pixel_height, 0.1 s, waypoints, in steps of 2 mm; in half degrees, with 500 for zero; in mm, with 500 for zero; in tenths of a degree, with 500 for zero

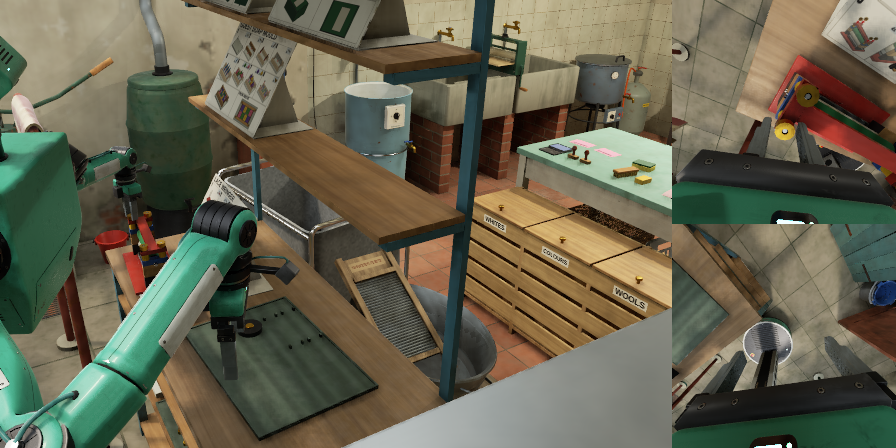R -158 611 811, 0 100 0, 5 0 -100, 110. L -703 933 1983, 0 100 0, 70 -1 -72, 35. Base. Camera 1957, 0 44 90, 100 0 0

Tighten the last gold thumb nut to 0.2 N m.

R233347673500500500500 L130214512500472500500 B500500500
